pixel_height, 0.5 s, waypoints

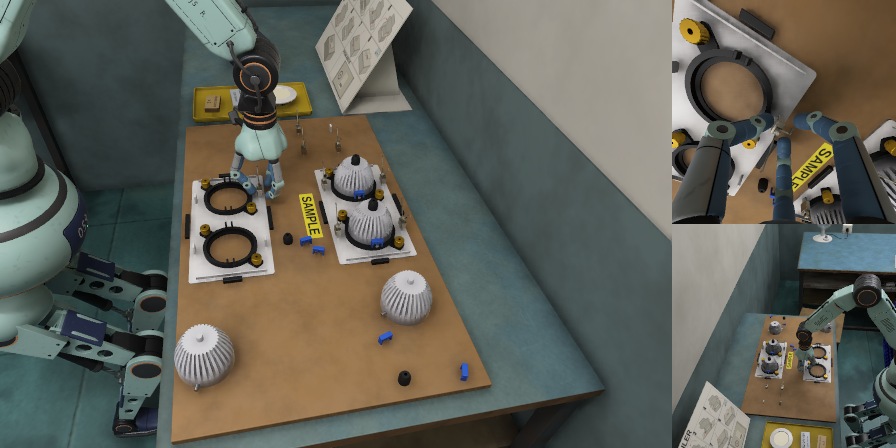R -120 598 733, -2 100 0, 98 2 19, 27, tips 0 -22 147, 18 11 147, -18 11 147. Base. Camera 637, 3 69 73, 100 -4 0

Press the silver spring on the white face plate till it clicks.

R262176063500500500501t500500500i500500500m500500500 B500500500
